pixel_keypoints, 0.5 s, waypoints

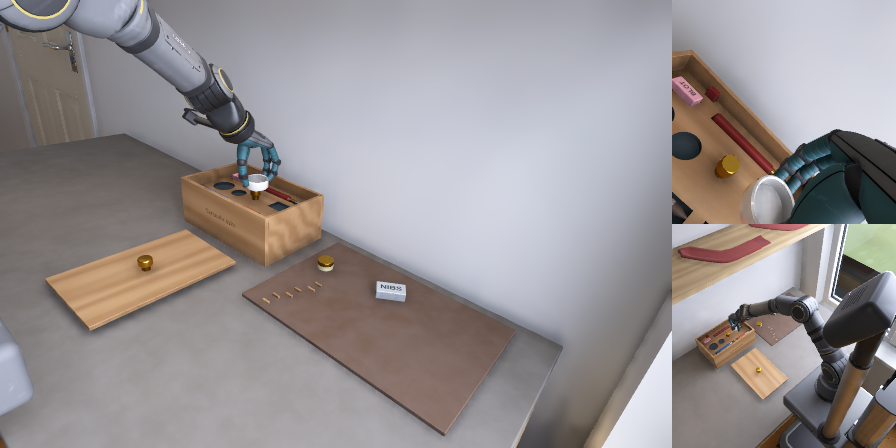R -158 -93 843, -6 87 49, 65 -34 68, 39, tips 13 10 104, 18 62 106, 3 62 105. Base. Camera 472, 9 -88 -46

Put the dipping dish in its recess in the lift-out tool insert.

R382322603380405607395398591t501515498i499488497m500496499 B500500500
